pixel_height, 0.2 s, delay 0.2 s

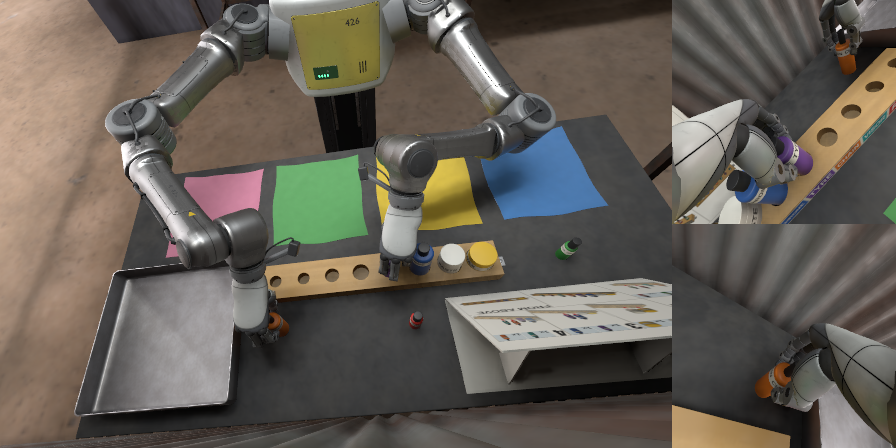R -221 690 160, 0 100 0, -10 0 -100, 28, tips 15 27 134, 26 71 136, 6 69 135, -11 47 60. L 38 668 282, 0 100 -1, 19 1 98, 33, tips 14 -24 134, 26 -74 135, 6 -73 136, -11 -46 60. Base. Camera 759, -11 86 49, 99 12 0

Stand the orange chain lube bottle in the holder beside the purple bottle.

R271322070500500500485t501517496i498491498m500492497r500499500 L391259088500500500485t502482496i498510498m501508498r500501501 B500500500
